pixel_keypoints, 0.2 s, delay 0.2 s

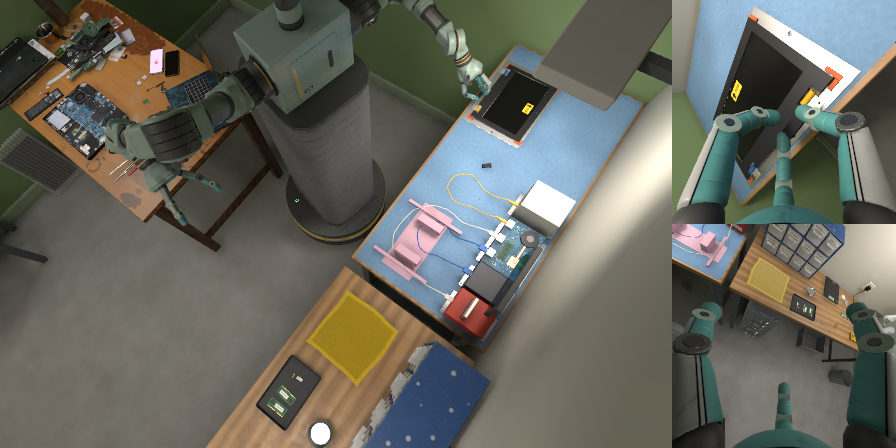R -383 -44 1043, 59 72 35, -70 68 -23, 142, tips 0 -82 147, 71 41 147, -71 41 147. L 562 -502 1496, 61 60 51, -78 58 24, 25, tips 0 24 146, 11 -6 142, -22 -13 146. Base. Camera 1379, -11 -32 -94

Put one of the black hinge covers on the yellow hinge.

R324423500 L628267511639308510645301512t500492497i500500499m507511496 B500500500
